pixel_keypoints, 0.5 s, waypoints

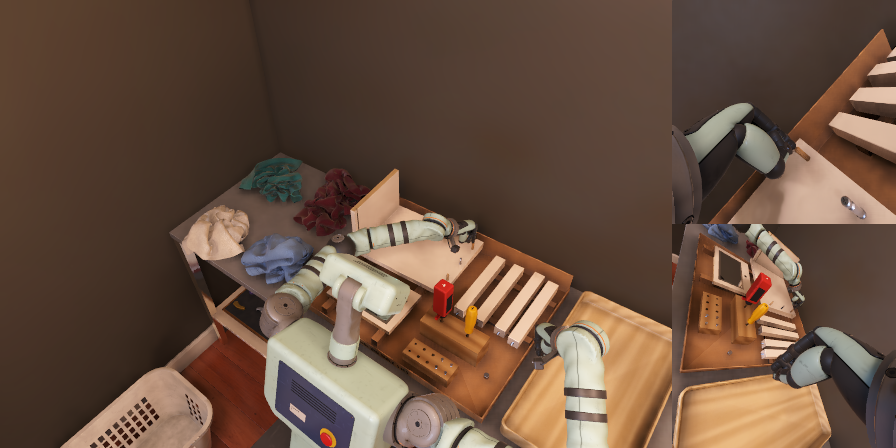R 463 290 1192, 9 72 69, -8 -68 73, 0, tips 10 35 104, 17 41 105, 4 42 105. L 443 53 1715, 41 58 71, -74 66 -11, 0, tips 18 -37 67, 15 -39 104, 5 -37 62. Base. Camera 1373, -9 -72 -69

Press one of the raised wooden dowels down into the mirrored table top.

R712643500t500502499i501498500m500498499 L627492504t500500500i500499501m500500500 B500500500
